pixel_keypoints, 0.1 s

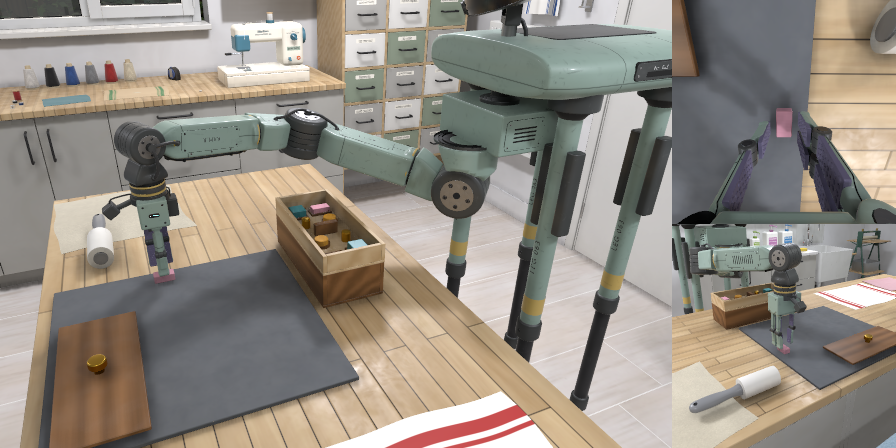R -347 74 1039, 0 89 46, -39 -42 82, 35. Base. Camera 585, 0 -89 -45

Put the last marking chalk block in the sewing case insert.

R317484507329574507325555507 B500500500
